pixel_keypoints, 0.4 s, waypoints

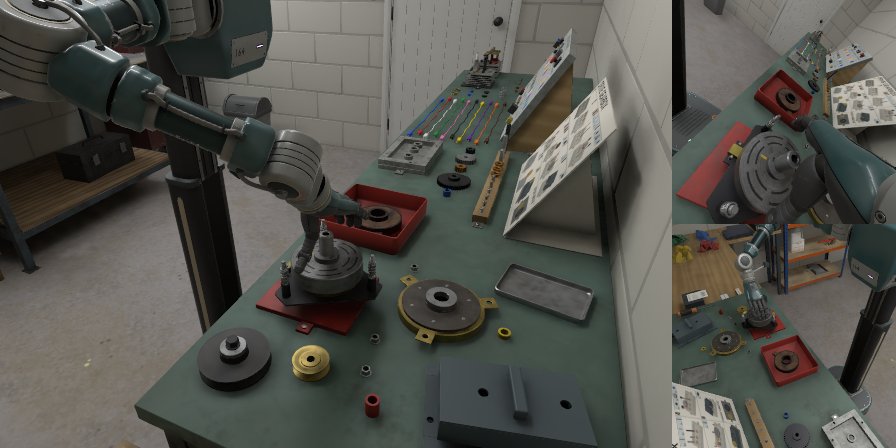R -21 41 769, 2 86 51, 44 -46 77, 96, tips 15 -35 108, 21 127 109, 4 128 111, -13 128 107, -30 123 86. Base. Camera 534, -2 -86 -51

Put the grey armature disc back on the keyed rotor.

R511395449484517467536480441t500500500i500501499m500500500r500500500l500501499
